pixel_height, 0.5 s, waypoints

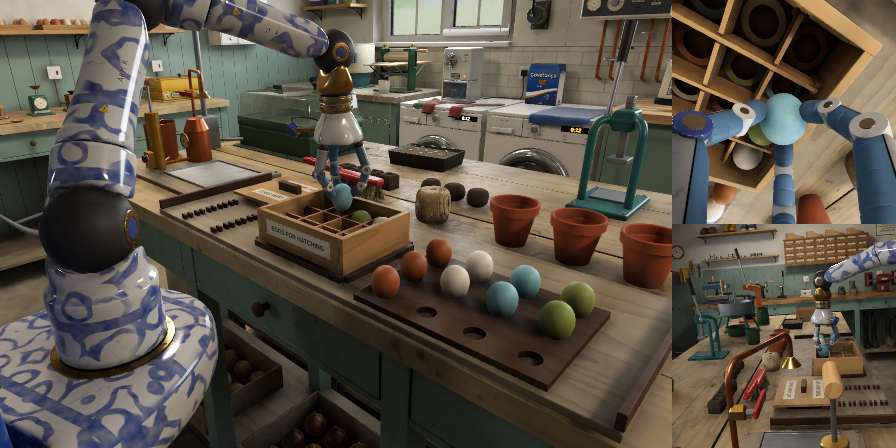R 4 276 894, 4 100 2, 72 -4 70, 33, tips 0 -25 146, 20 12 146, -23 13 146. Base. Camera 386, -1 36 93, 100 2 0

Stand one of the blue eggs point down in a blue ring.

R340203079499500501485t500505499i496498499m506497498 B500500500
